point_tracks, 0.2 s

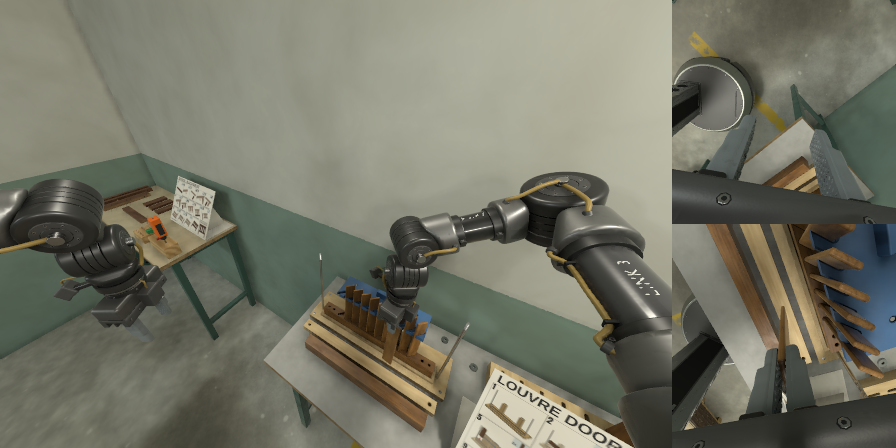R 152 273 597, 1 83 55, 67 -42 62, 6. L -392 214 487, 0 83 56, -2 -56 83, 52. Base. Camera 837, 0 -83 -56
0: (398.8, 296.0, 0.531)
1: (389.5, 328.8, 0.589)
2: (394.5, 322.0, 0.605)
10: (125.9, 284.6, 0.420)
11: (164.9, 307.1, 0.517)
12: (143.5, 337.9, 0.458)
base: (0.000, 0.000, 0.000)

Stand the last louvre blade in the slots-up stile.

0: (372.2, 283.8, 0.572)
1: (367.4, 315.0, 0.632)
2: (369.8, 309.4, 0.646)
10: (126.2, 285.1, 0.420)
11: (165.1, 307.6, 0.517)
12: (143.7, 338.4, 0.458)
